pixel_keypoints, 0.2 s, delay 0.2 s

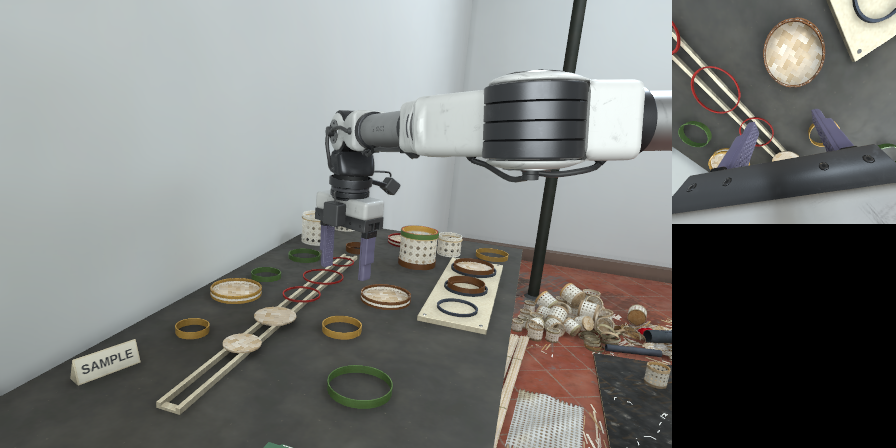R 16 71 873, -6 97 25, 72 21 -66, 75. Base. Camera 357, 5 -97 -25

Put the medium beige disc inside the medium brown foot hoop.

R462484437439580441478606437 B500500500
